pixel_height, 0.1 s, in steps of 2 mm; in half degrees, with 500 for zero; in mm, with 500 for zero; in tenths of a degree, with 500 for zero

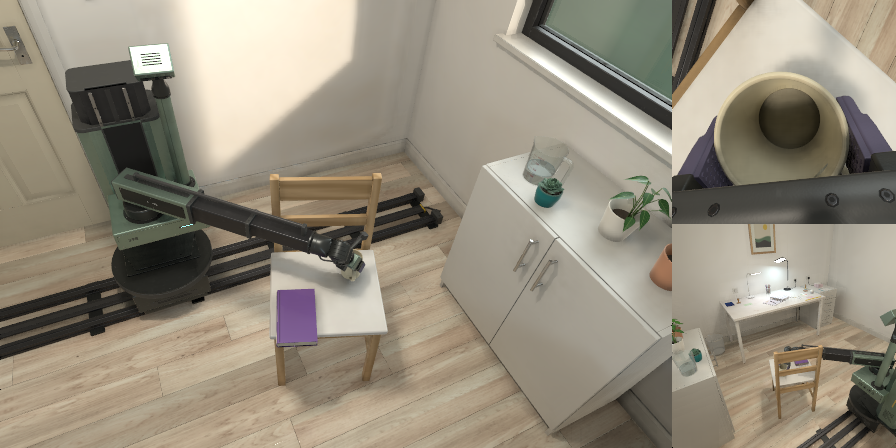R 135 1339 1063, 30 85 43, 82 0 -57, 80. Base. Camera 1870, 4 73 68, 100 -6 0

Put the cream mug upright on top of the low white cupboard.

R351257277500500500490 B500500500
